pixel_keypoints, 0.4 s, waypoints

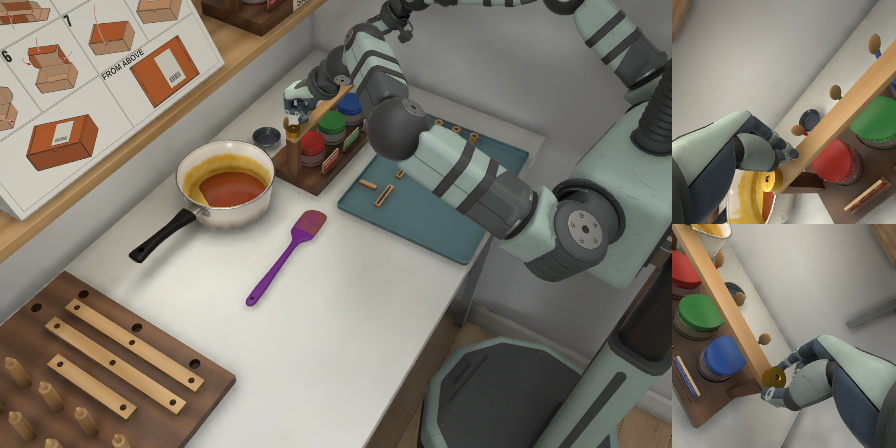R 67 -371 1413, -3 66 75, -96 -23 16, 17, tips 12 18 105, 12 58 106, 6 37 58, -8 34 53. L -67 -218 1280, -4 65 76, 84 43 -32, 0, tips 7 -42 102, 15 -36 103, 5 -36 62, -8 -34 55. Base. Camera 971, 3 -65 -76

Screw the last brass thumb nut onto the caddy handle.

R532185500534259501521255500t483506499i516494499m500500499r500500499 L467272502471347502463342502t506506503i499495502m500500500r500500500 B500500500
